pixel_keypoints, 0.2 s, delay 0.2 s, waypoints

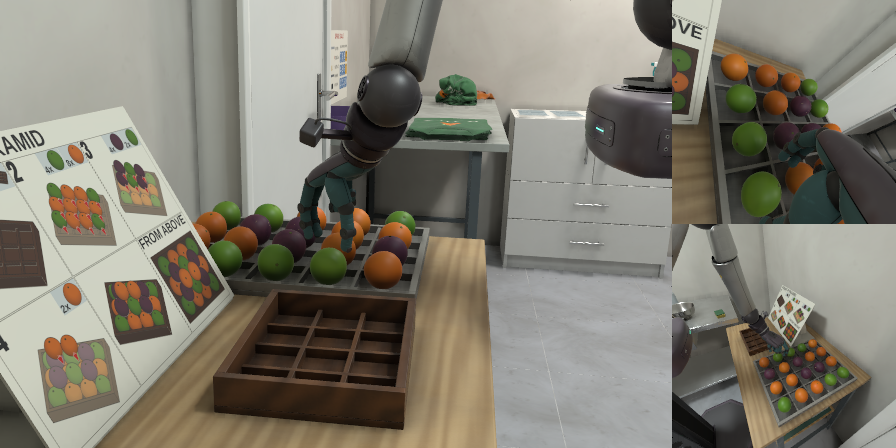R -10 17 1004, 1 96 28, -59 -22 77, 66, tips 15 7 124, 24 87 125, 6 88 125, -10 40 66, -21 39 59. Base. Camera 1205, 1 -96 -27

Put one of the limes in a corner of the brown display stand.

R493422509509554509476534504t500505500i500495500m500495500r500499501l500500500 B500501500
